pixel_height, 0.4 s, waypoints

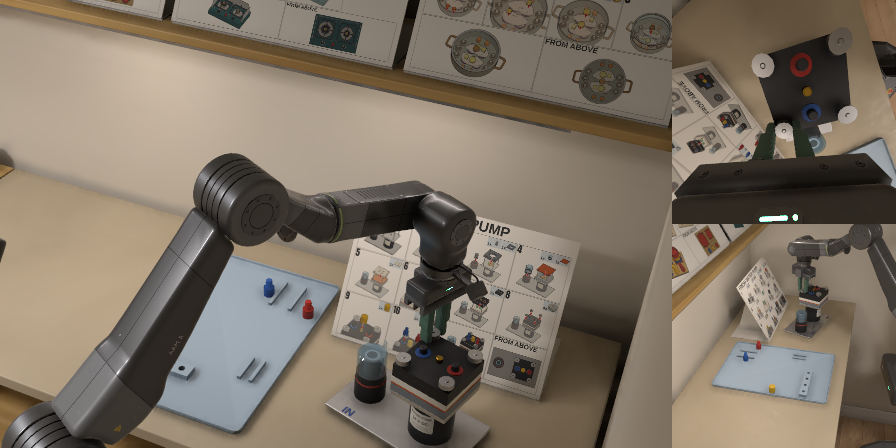R 204 1034 1220, 0 100 0, -77 0 -64, 23. Base. Camera 1219, 2 56 83, 100 -4 0

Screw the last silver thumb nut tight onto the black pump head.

R432330185501542501477
